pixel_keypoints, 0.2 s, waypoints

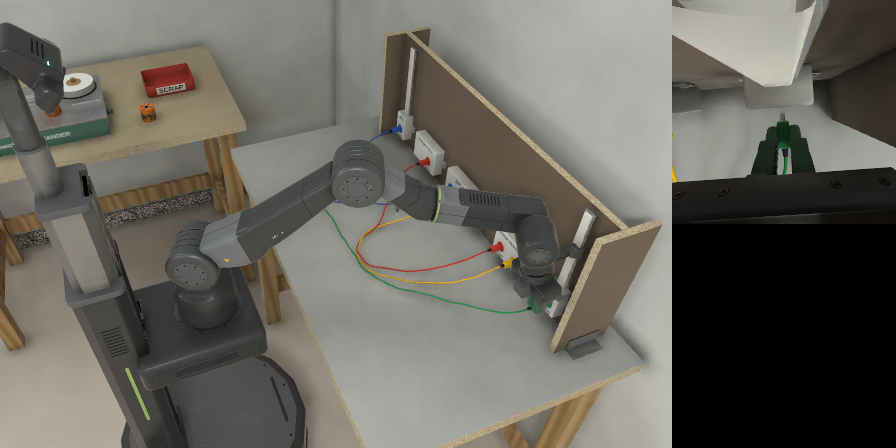R 441 178 1288, 24 64 73, 37 63 -68, 12. Base. Camera 1902, 0 -73 -68

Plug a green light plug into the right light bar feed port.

R699571501695613498701622504
